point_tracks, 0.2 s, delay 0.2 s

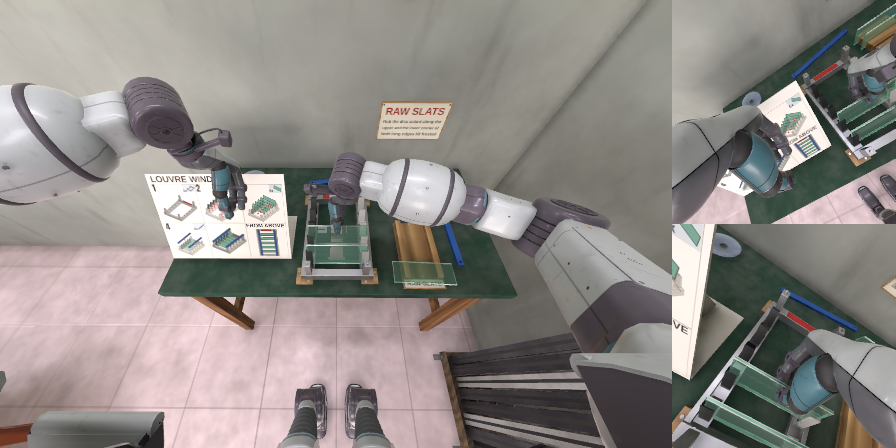R 4 10 752, -3 85 53, 1 -53 85, 0, tips 21 47 152, 34 67 154, 8 67 153. L -266 -43 576, 0 87 49, 0 49 -87, 26, tips 21 -35 154, 34 -82 155, 9 -81 155. Base. Head 0 54. Camera 728, 0 -58 -81
0: (337.4, 193.1, 0.689)
1: (336.3, 227.5, 0.744)
2: (336.4, 224.3, 0.761)
3: (0.021, 0.047, 0.152)
4: (0.034, 0.067, 0.154)
5: (0.008, 0.067, 0.153)
10: (219.6, 159.1, 0.517)
11: (227.8, 210.3, 0.555)
12: (235.1, 202.6, 0.596)
13: (0.021, -0.035, 0.154)
14: (0.034, -0.082, 0.155)
15: (0.009, -0.081, 0.155)
base: (0.000, 0.000, 0.000)
head: (0.002, 0.951)

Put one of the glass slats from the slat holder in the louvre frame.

0: (337.7, 199.1, 0.698)
1: (336.3, 232.6, 0.753)
2: (336.3, 229.3, 0.770)
3: (0.022, 0.064, 0.147)
4: (0.032, 0.059, 0.151)
5: (0.008, 0.059, 0.149)
10: (219.6, 159.0, 0.516)
11: (227.8, 210.3, 0.555)
12: (235.1, 202.5, 0.596)
13: (0.022, -0.035, 0.154)
14: (0.034, -0.081, 0.155)
